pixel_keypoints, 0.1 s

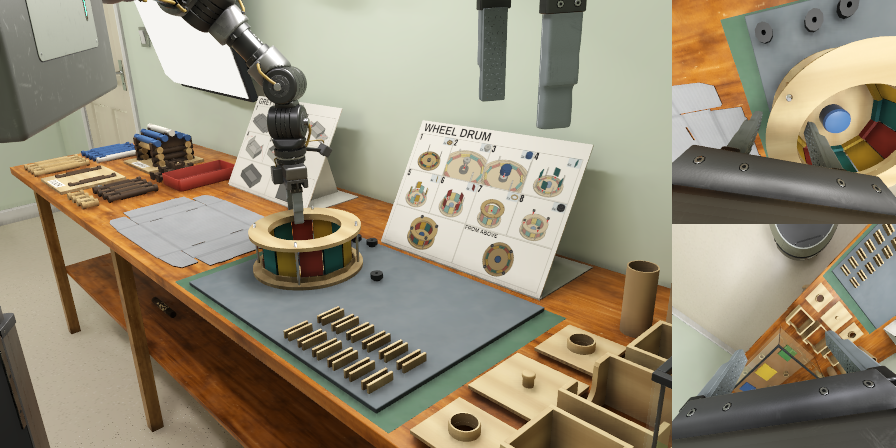R 139 -97 460, 6 93 35, -10 -35 93, 110. L -91 -24 1369, 6 93 35, 26 32 -91, 60. Base. Camera 552, -6 -93 -35

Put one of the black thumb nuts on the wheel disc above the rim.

R689097499 L455399498463485497456469498
